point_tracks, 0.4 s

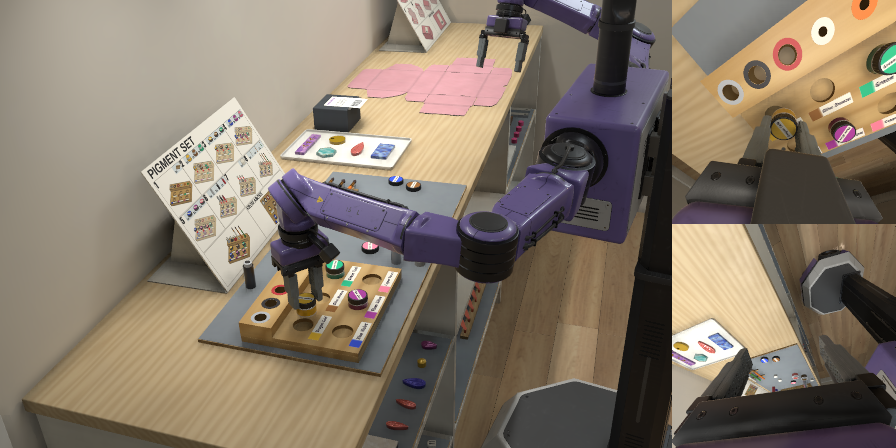R 428 -417 2001, -15 97 18, 84 22 -49, 94. L -57 133 1398, 7 87 50, 88 -29 39, 37. Base. Camera 885, -6 -87 -49
0: (506.7, 17.6, 1.980)
1: (477.8, 61.6, 2.029)
2: (518.8, 66.7, 1.973)
10: (298.3, 239.4, 1.338)
11: (317.8, 290.3, 1.409)
12: (290.2, 300.4, 1.387)
base: (0.000, 0.000, 0.000)

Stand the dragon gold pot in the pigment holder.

0: (506.7, 17.6, 1.980)
1: (477.7, 61.7, 2.030)
2: (518.8, 66.8, 1.973)
10: (293.9, 244.9, 1.331)
11: (304.3, 299.0, 1.394)
12: (295.6, 303.6, 1.384)
